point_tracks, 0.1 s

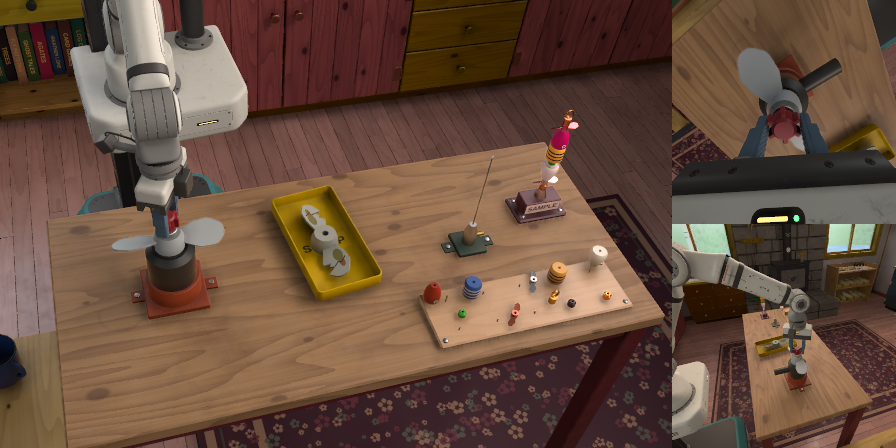R -277 -6 1330, -7 67 73, 18 -72 67, 38. Camera 1176, 7 -68 -73
0: (159.6, 166.1, 1.241)
1: (160.4, 232.0, 1.310)
2: (171.7, 206.8, 1.349)

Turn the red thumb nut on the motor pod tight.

0: (159.4, 165.9, 1.242)
1: (155.3, 227.7, 1.316)
2: (176.7, 211.7, 1.343)
